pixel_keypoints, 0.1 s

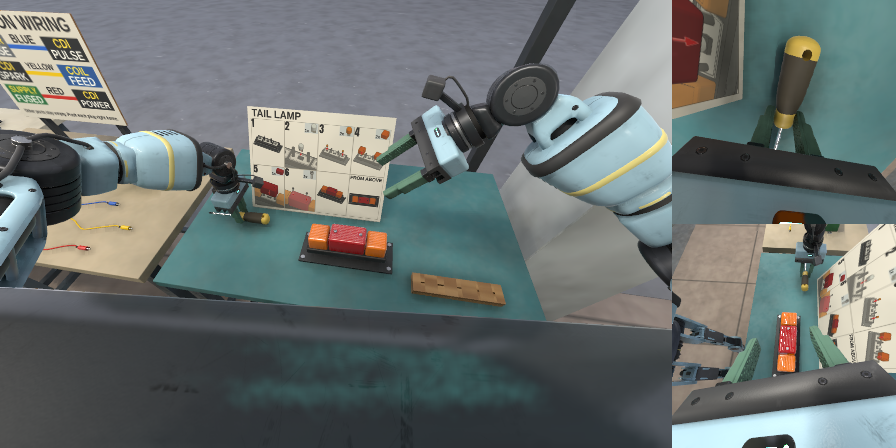R 96 -91 443, -71 39 59, -7 -87 48, 70. L -293 -27 744, 0 62 78, -19 77 -61, 27. Base. Head 4 52. Camera 597, 0 -62 -79

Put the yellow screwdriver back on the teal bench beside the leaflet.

R615367499 L393446509404494513408481504
